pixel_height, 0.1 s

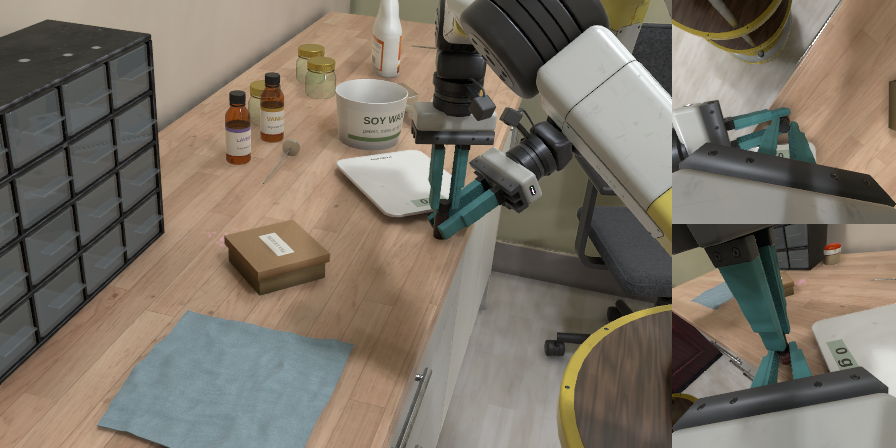R 185 581 1079, -79 50 -35, -41 0 91, 20. L 183 538 1078, 0 100 0, -100 0 -7, 18. Camera 602, 2 48 88, 100 -4 0

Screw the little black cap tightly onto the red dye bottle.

R441224022500500500480 L444199063500556500493
